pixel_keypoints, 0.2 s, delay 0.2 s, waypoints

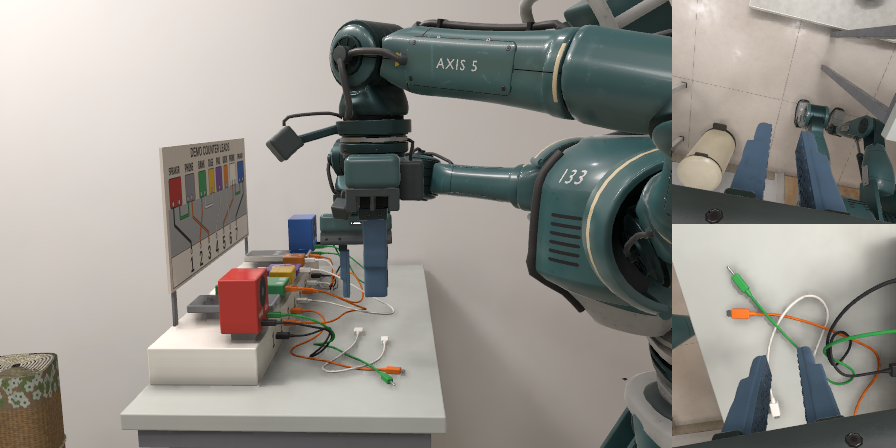R 34 103 1127, 3 100 6, -100 2 4, 23. L 39 53 677, 3 99 14, 9 -14 99, 22. Base. Camera 392, -3 -99 -14

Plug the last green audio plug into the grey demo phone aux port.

R541500439558615455531622433 L538394500540575500538589500 B500500500
